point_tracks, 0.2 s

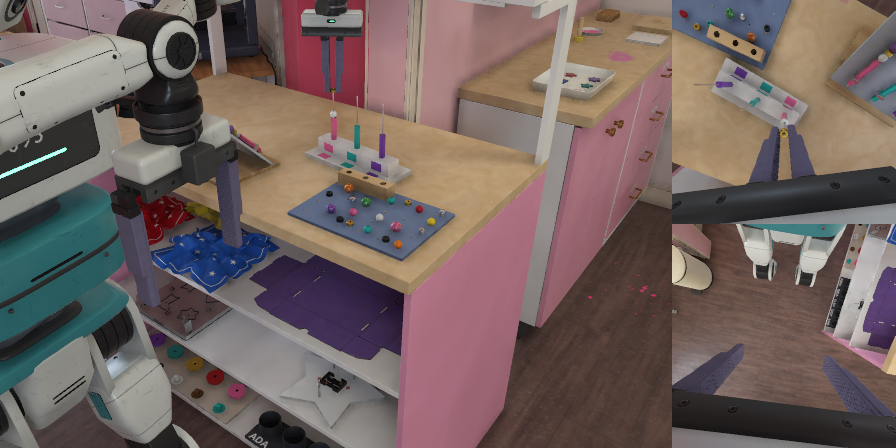R -169 46 749, 1 85 52, 55 -44 71, 128. L -6 -316 1446, 1 85 52, -100 -4 8, 14. Base. Camera 665, -1 -85 -52
0: (177.7, 171.7, 0.686)
1: (144.5, 295.1, 0.696)
2: (233.6, 233.8, 0.801)
10: (331.5, 32.0, 1.383)
11: (324.8, 84.9, 1.448)
12: (339.7, 85.2, 1.445)
base: (0.000, 0.000, 0.000)

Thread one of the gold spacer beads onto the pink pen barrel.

10: (331.7, 46.2, 1.400)
11: (326.0, 97.8, 1.464)
12: (338.9, 98.1, 1.461)
